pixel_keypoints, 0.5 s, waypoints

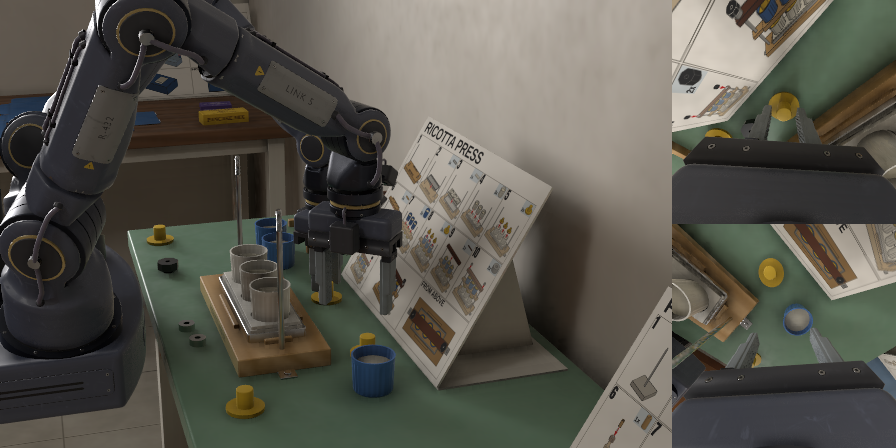R 25 97 1334, 1 94 33, 91 13 -39, 74. L -15 88 1631, 0 95 32, -55 27 -79, 35. Base. Camera 645, 0 -95 -32

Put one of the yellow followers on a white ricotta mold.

R519479501486602500552618500 L489479501485591507495581495 B500500500
